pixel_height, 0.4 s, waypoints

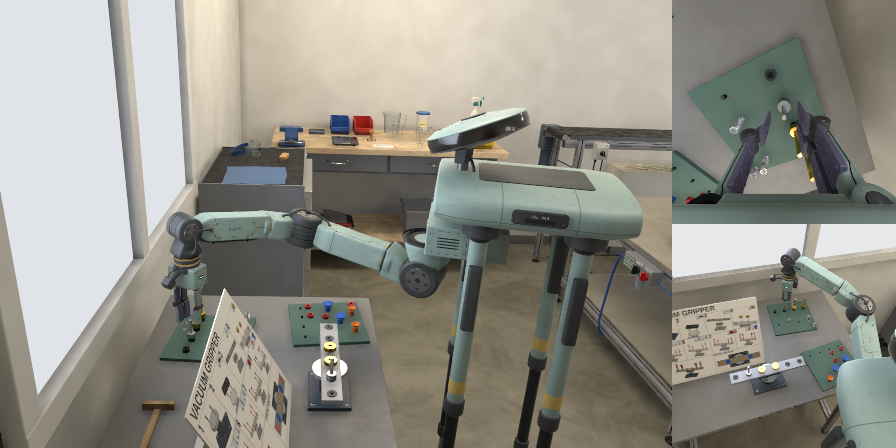R -353 772 1302, 0 100 0, -90 0 44, 34. Base. Camera 860, 1 36 93, 100 -4 0

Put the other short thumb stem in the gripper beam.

R190329041 B500500500
